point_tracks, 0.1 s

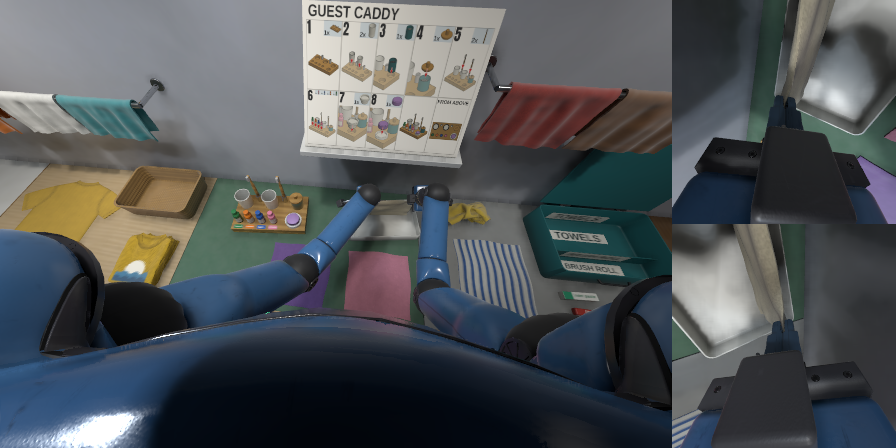R 312 -94 924, -1 -1 100, -1 -100 -1, 4. L 101 -91 923, -1 -1 100, 0 100 1, 4. Base. Camera 901, 0 -47 -88
0: (422.2, 197.1, 0.804)
1: (410.6, 203.2, 0.924)
2: (410.6, 197.3, 0.924)
10: (363.3, 198.1, 0.803)
11: (359.4, 203.9, 0.923)
12: (359.4, 198.0, 0.923)
base: (0.000, 0.000, 0.000)

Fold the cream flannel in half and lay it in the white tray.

0: (422.0, 200.9, 0.808)
1: (410.5, 206.2, 0.928)
2: (410.5, 201.4, 0.928)
10: (363.2, 202.0, 0.806)
11: (359.4, 207.1, 0.926)
12: (359.3, 201.9, 0.926)
